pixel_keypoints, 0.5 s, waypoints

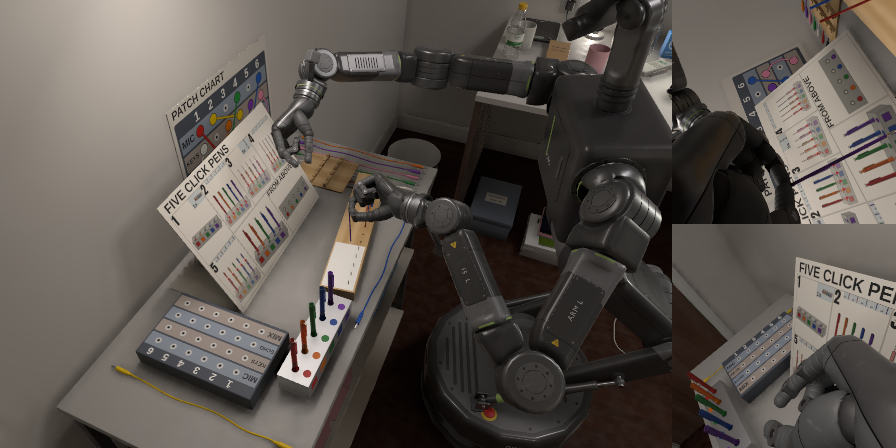R -74 -134 1047, 33 93 -18, -94 32 -9, 4, tips 15 33 124, 16 61 125, 6 43 75, -10 40 66, -21 39 60. L 21 -31 1030, -96 22 19, 2 70 -71, 0, tips 18 -39 106, 19 -52 108, 6 -44 65, -10 -41 58, -22 -41 52. Base. Camera 1695, 0 -71 -70

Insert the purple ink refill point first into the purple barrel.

R446328500470399500458407500t500500500i500500500m500500500r500500500l500501499 L539447421492509373486500372t500496498i501504497m500500500r500500500l500500500
